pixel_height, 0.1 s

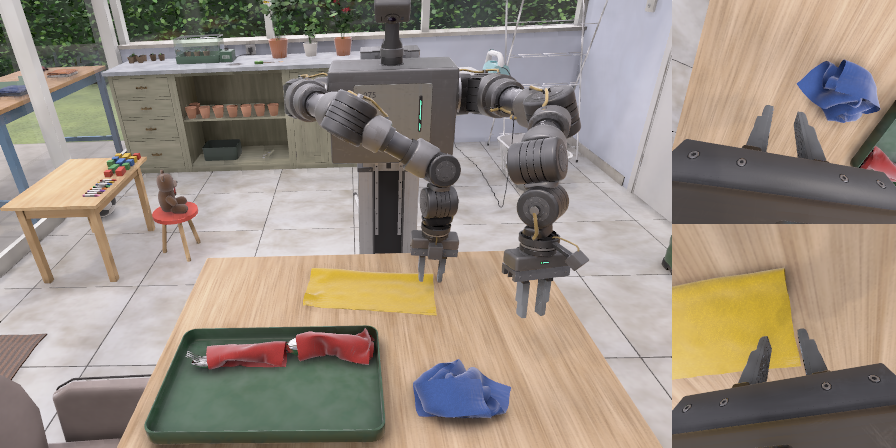R 210 700 995, -4 100 0, 100 4 -9, 35. L 348 593 723, -1 98 -18, -98 -5 -20, 28. Base. Camera 756, -2 48 88, 100 4 0

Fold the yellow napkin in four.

R429280043 L530308163
